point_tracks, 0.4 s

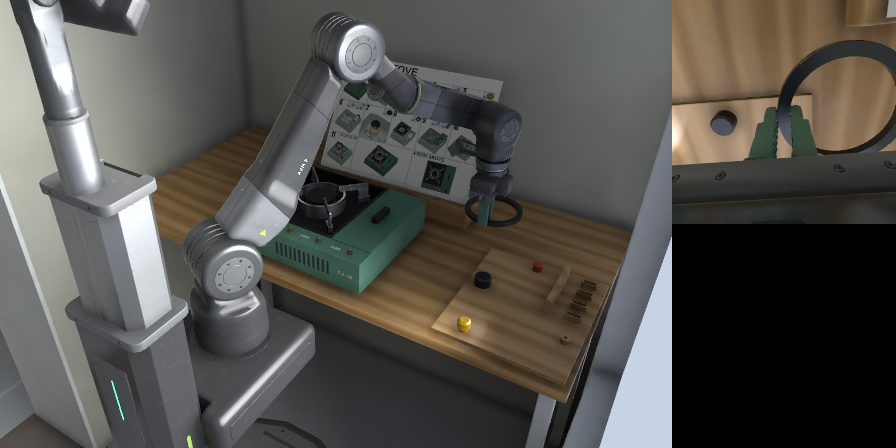R 326 -12 1331, 1 84 55, 55 -47 70, 12. Base. Camera 829, -1 -84 -55
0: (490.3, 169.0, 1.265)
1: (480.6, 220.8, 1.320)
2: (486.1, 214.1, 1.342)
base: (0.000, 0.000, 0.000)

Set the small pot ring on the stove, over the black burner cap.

0: (435.2, 153.5, 1.280)
1: (427.3, 203.6, 1.340)
2: (434.0, 200.9, 1.350)
